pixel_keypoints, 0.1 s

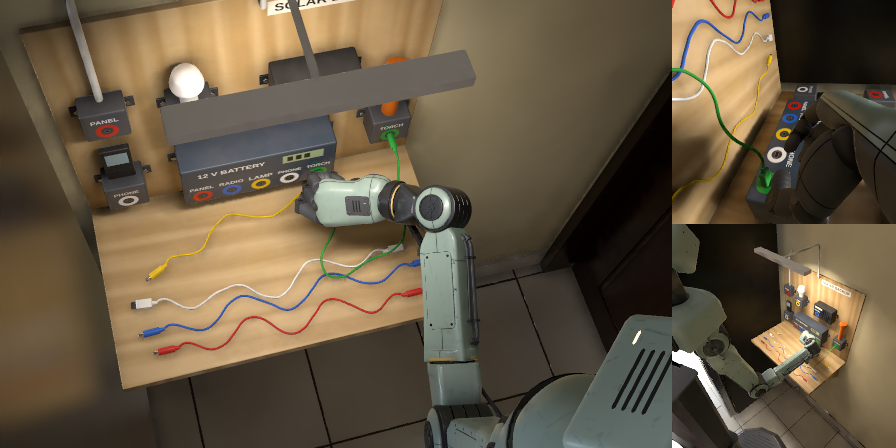R -18 -62 1556, -29 -37 88, -95 22 -22, 14, tips 22 33 128, 23 80 131, 8 53 90, -14 48 80. Base. Camera 2405, 7 -43 -90

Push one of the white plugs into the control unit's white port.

R503488498491447498471455497t500498500i500502500m500500500r500500500 B500500500
